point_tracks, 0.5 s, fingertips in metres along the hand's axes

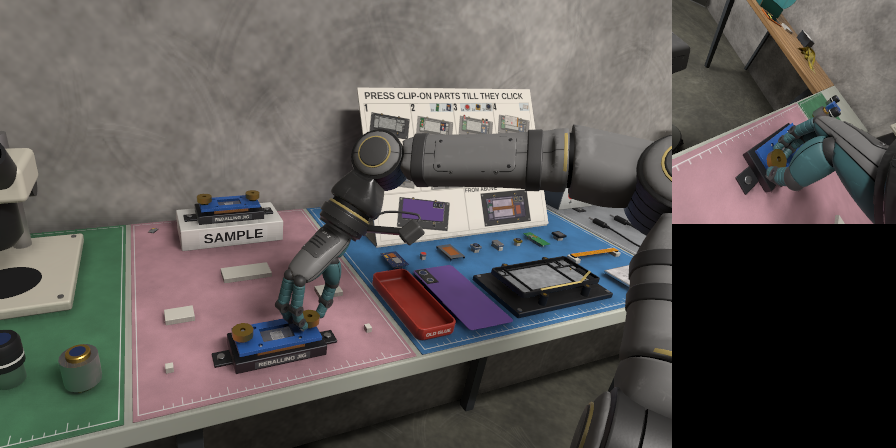R -33 117 593, -7 90 44, -80 21 -57, 19, tips 12 23 104, 21 55 105, 6 55 106. Base. Camera 407, 7 -90 -43
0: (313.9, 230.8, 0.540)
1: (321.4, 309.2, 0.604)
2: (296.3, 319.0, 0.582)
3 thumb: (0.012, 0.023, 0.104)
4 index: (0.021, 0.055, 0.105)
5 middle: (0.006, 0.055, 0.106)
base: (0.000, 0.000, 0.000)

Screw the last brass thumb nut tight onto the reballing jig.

0: (315.6, 230.5, 0.539)
1: (318.7, 317.7, 0.586)
2: (303.0, 311.2, 0.596)
3 thumb: (0.014, 0.032, 0.101)
4 index: (0.019, 0.048, 0.103)
5 middle: (0.005, 0.050, 0.104)
